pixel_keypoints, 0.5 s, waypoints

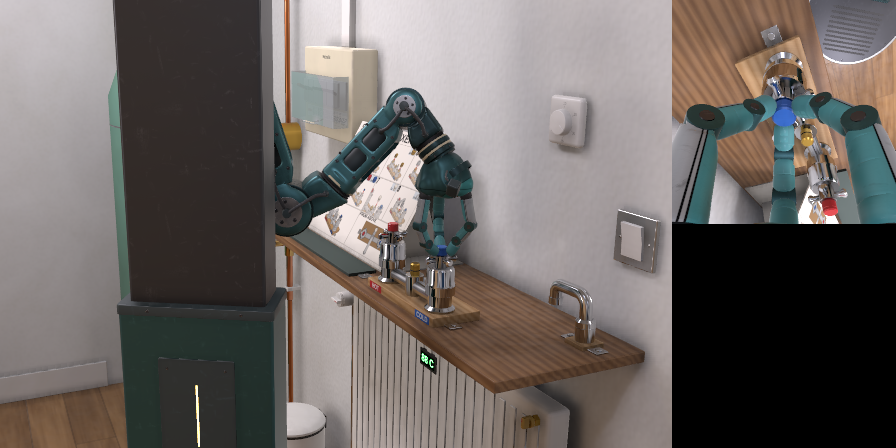R 182 38 1392, 0 97 24, -88 -11 45, 16, tips 0 -16 152, 14 8 152, -14 8 152. Base. Camera 1458, 0 -97 -24

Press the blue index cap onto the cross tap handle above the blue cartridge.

R606427500619532497589526503t500488499i509506499m491505500 B500500500
